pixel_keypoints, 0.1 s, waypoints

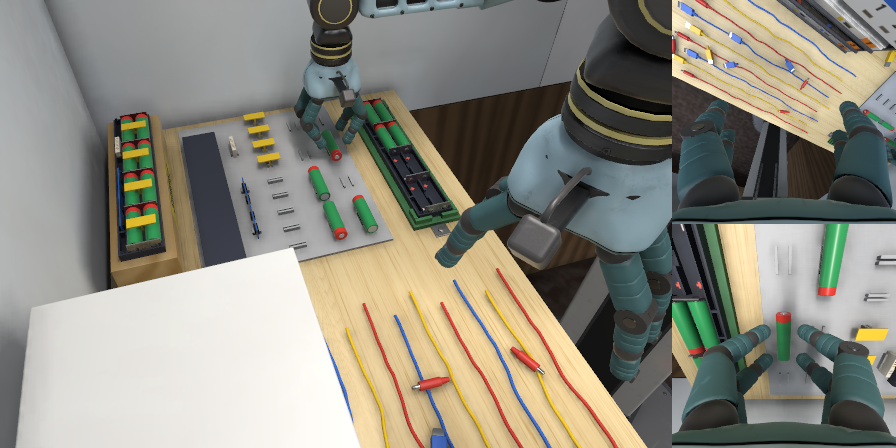R -8 -151 854, -1 69 72, -95 22 -21, 27, tips 19 -21 131, 19 22 131, -19 22 131, -19 -21 131. L 145 44 363, 0 69 73, -73 -49 47, 112, tips 19 66 131, 19 -66 131, -19 -66 131, -19 66 131. Base. Camera 561, 0 -69 -73

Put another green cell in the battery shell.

R493279518509371516479379515i500500500m500500500r500500500 L770388500625520500799675500 B501500500
